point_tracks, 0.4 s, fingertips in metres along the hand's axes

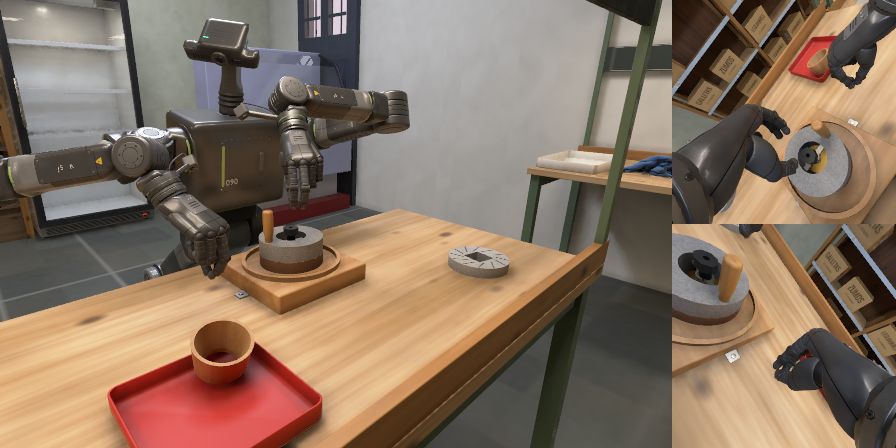R -222 80 727, -1 95 31, 95 11 -30, 0, tips 15 41 125, 24 53 126, 6 55 126, -9 40 66, -21 39 60. L -84 -51 839, -1 95 31, -33 -29 90, 40, tips 15 -19 124, 24 -74 125, 6 -75 126, -10 -40 66, -21 -39 59. Base. Camera 394, 1 -95 -31
0: (203.5, 202.6, 0.689)
1: (204.9, 267.0, 0.730)
2: (214.5, 268.6, 0.724)
3 thumb: (0.015, 0.041, 0.125)
4 index: (0.024, 0.053, 0.126)
5 middle: (0.006, 0.055, 0.126)
6 ring: (-0.009, 0.040, 0.066)
7 little: (-0.021, 0.039, 0.060)
10: (292.2, 138.4, 0.802)
11: (290.4, 194.5, 0.866)
12: (297.3, 201.5, 0.812)
13 thumb: (0.015, -0.019, 0.124)
14 index: (0.024, -0.074, 0.125)
15 middle: (0.006, -0.075, 0.126)
16 ring: (-0.010, -0.040, 0.066)
17 little: (-0.021, -0.039, 0.059)
base: (0.000, 0.000, 0.000)

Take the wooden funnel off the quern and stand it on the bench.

0: (207.3, 197.9, 0.632)
1: (193.8, 263.0, 0.685)
2: (228.5, 271.6, 0.665)
3 thumb: (0.015, 0.014, 0.125)
4 index: (0.023, 0.080, 0.126)
5 middle: (0.006, 0.081, 0.125)
10: (292.3, 138.4, 0.802)
11: (290.4, 194.5, 0.866)
12: (297.4, 201.5, 0.812)
15 middle: (0.006, -0.074, 0.125)
